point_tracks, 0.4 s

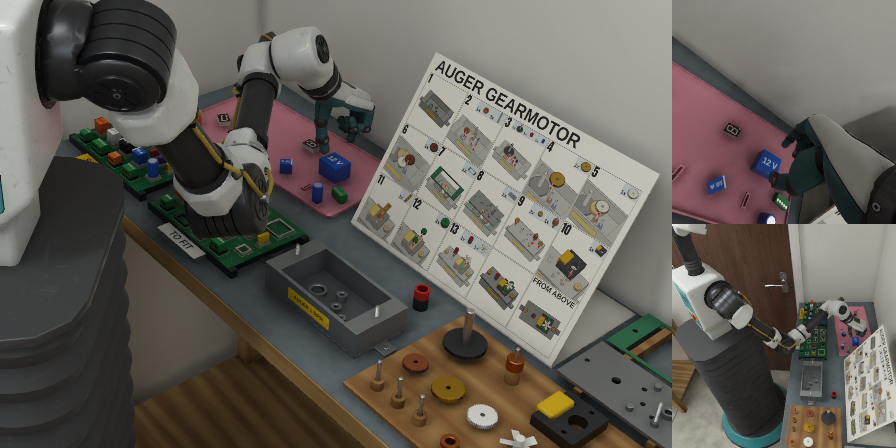R 4 -138 1855, -7 81 58, 74 -34 57, 25, tips 15 19 125, 15 75 125, 7 43 74, -10 40 66, -21 39 59. Base. Camera 1039, 6 -81 -58
0: (342.3, 75.0, 1.786)
1: (327.0, 143.7, 1.842)
2: (347.3, 135.4, 1.868)
3: (0.015, 0.019, 0.125)
4: (0.015, 0.075, 0.125)
5: (0.007, 0.043, 0.074)
6: (-0.010, 0.040, 0.066)
7: (-0.021, 0.039, 0.059)
base: (0.000, 0.000, 0.000)

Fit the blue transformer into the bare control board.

0: (340.9, 75.6, 1.785)
1: (325.5, 144.3, 1.842)
2: (346.2, 135.8, 1.868)
5: (0.007, 0.043, 0.073)
7: (-0.021, 0.040, 0.059)
